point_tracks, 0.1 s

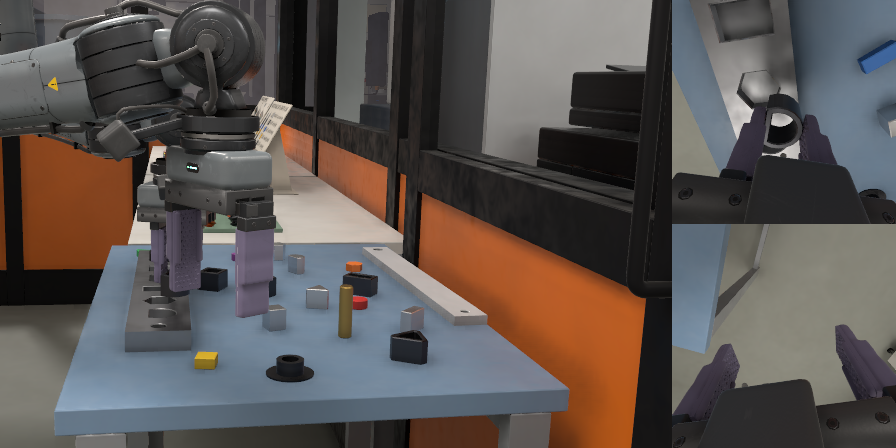R -105 56 724, -3 98 17, 67 15 -73, 94. L -217 68 1126, -3 98 17, 99 6 -12, 34. Base. Camera 333, 3 -99 -17
0: (217.1, 150.8, 0.703)
1: (181.5, 274.7, 0.765)
2: (254.6, 301.4, 0.682)
10: (176.2, 185.4, 1.105)
11: (195.4, 273.7, 1.122)
12: (156.9, 271.2, 1.129)
base: (0.000, 0.000, 0.000)

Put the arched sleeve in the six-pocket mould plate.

0: (217.2, 150.6, 0.704)
1: (181.6, 274.5, 0.766)
2: (254.8, 301.2, 0.682)
10: (166.2, 189.2, 1.071)
11: (183.0, 279.0, 1.095)
12: (149.3, 278.7, 1.090)
